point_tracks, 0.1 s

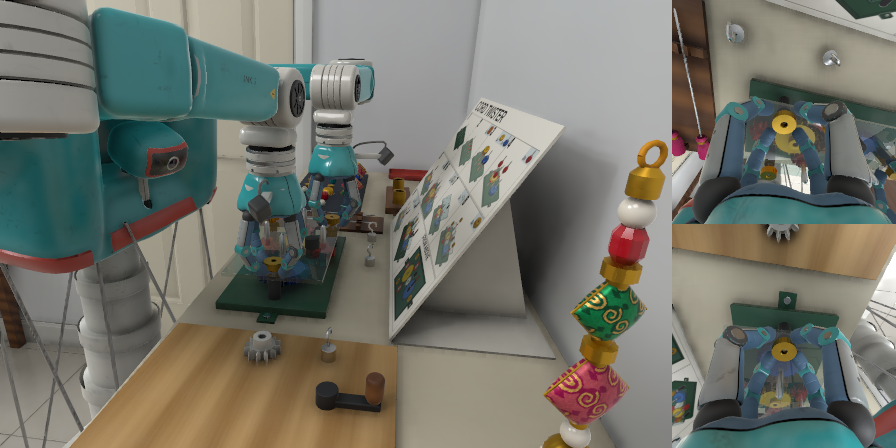R -83 53 581, -3 94 35, -70 -27 66, 29, tips 0 -21 122, 19 0 120, 0 21 122, -21 0 122. L -6 -12 756, -3 94 34, 78 23 -58, 33, tips 0 23 123, 24 0 123, 0 -23 123, -23 0 123. Base. Camera 314, 3 -94 -34
0: (270.5, 174.9, 0.539)
1: (284.2, 269.1, 0.565)
2: (261.9, 257.1, 0.597)
3: (0.000, -0.021, 0.122)
4: (0.019, 0.000, 0.120)
5: (0.000, 0.021, 0.122)
6: (-0.021, 0.000, 0.122)
10: (333.0, 146.5, 0.715)
11: (343.6, 219.3, 0.741)
12: (319.6, 212.4, 0.771)
13: (0.000, 0.023, 0.123)
14: (0.024, 0.000, 0.123)
15: (0.000, -0.023, 0.123)
16: (-0.023, 0.000, 0.123)
base: (0.000, 0.000, 0.000)

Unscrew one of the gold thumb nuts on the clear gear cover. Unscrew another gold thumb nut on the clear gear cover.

0: (270.4, 174.5, 0.539)
1: (274.8, 271.1, 0.558)
2: (270.2, 254.6, 0.605)
3: (0.000, -0.023, 0.123)
4: (0.020, 0.000, 0.121)
5: (0.000, 0.022, 0.123)
6: (-0.023, 0.000, 0.123)
10: (333.4, 146.8, 0.715)
11: (337.3, 221.2, 0.733)
12: (326.2, 211.2, 0.780)
15: (0.000, -0.023, 0.122)
16: (-0.024, 0.000, 0.123)
